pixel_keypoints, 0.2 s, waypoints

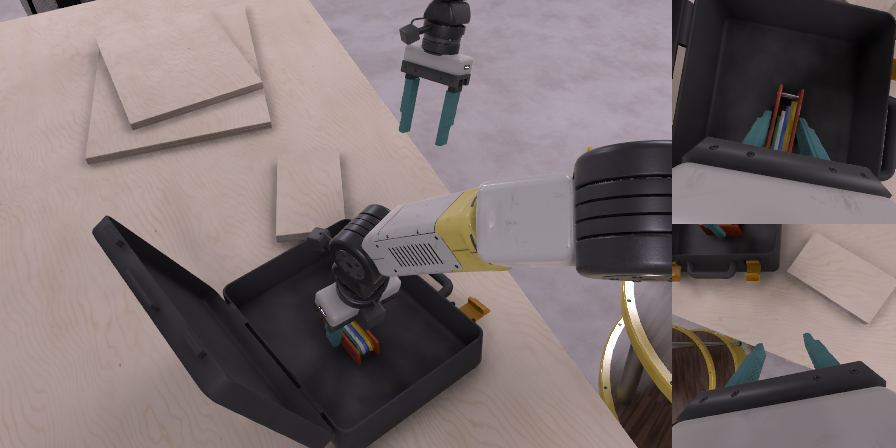R 155 -164 1225, -14 89 43, -77 -37 52, 66. L 20 157 1043, -8 51 86, 85 -42 33, 44. Camera 843, -10 -73 -67

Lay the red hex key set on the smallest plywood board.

R599261500605371501567350499 L520605500520647495503661505
